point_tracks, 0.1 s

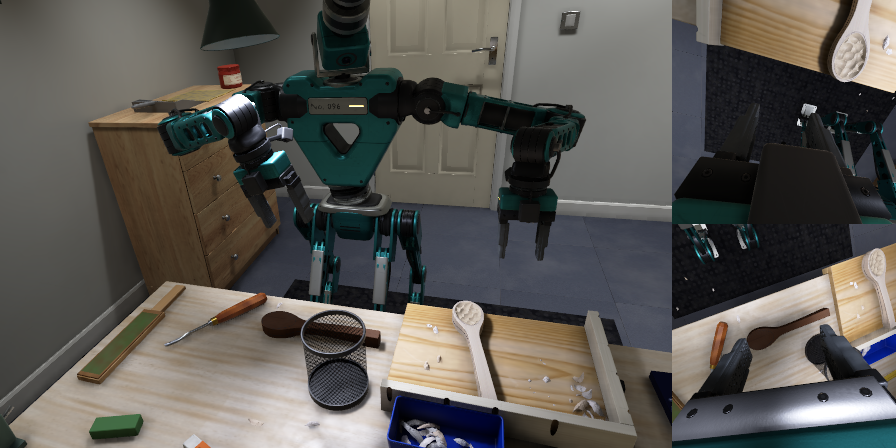R -93 -14 832, 38 81 44, 84 -11 -53, 82. L 360 53 849, 5 93 37, -97 -4 24, 58. Camera 608, -8 -88 -47
0: (257.8, 161.2, 0.779)
1: (266.5, 218.9, 0.859)
2: (308.1, 212.7, 0.805)
10: (526.5, 191.7, 0.804)
11: (498.2, 249.0, 0.858)
12: (541.0, 251.3, 0.840)

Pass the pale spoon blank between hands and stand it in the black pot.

0: (253.5, 162.6, 0.778)
1: (270.0, 219.5, 0.858)
2: (308.6, 210.0, 0.797)
10: (523.4, 209.7, 0.809)
11: (496.4, 267.0, 0.858)
12: (538.8, 268.8, 0.842)
